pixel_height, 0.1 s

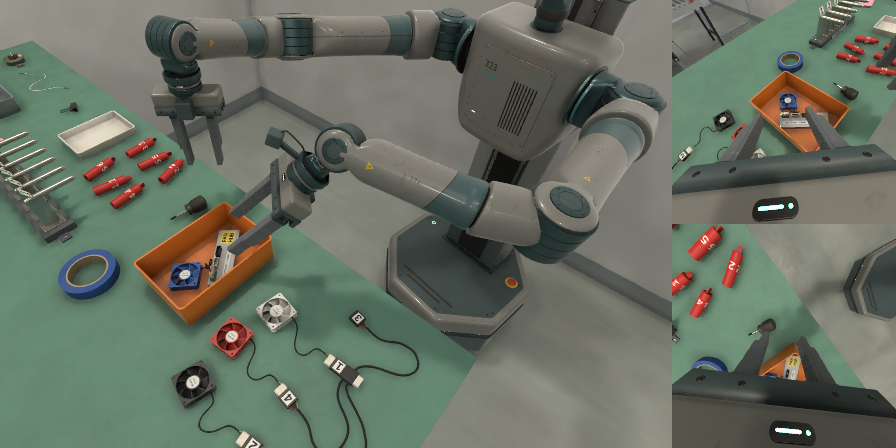R -286 580 697, 0 100 -6, 100 0 2, 54. L -175 565 476, -74 67 -10, -14 0 99, 79. Camera 728, 1 75 66, 100 -2 0

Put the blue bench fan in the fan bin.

done
